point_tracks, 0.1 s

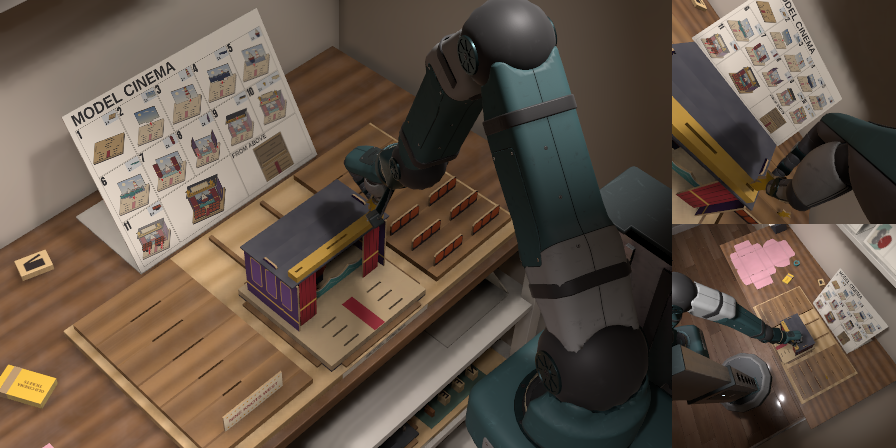R 59 -45 1664, 15 48 87, -65 -61 45, 0, tips 15 38 124, 17 52 125, 6 45 63. Base. Camera 1380, 0 -69 -73
0: (363.0, 153.8, 1.560)
1: (376.7, 198.3, 1.659)
2: (368.2, 190.6, 1.668)
3: (0.015, 0.038, 0.124)
4: (0.017, 0.052, 0.125)
5: (0.006, 0.045, 0.063)
base: (0.000, 0.000, 0.000)

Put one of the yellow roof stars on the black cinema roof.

0: (362.8, 154.7, 1.560)
1: (375.9, 198.7, 1.660)
2: (367.6, 190.9, 1.669)
3: (0.016, 0.045, 0.121)
4: (0.018, 0.045, 0.123)
